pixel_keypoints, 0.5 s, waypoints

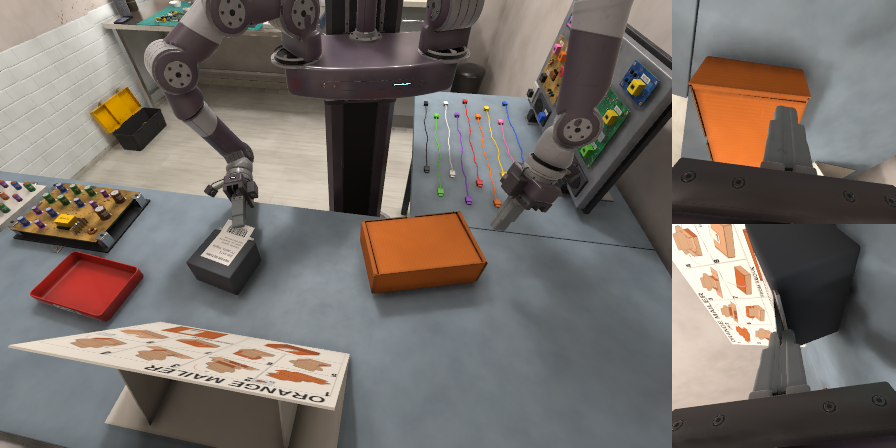R -238 0 774, 15 86 -49, 10 48 87, 0. L 349 -1 667, -25 74 63, 12 67 -74, 0. Base. Camera 659, -2 -66 -75

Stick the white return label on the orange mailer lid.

R403422481403478488405481480 L698429498663503499659494499 B500500500
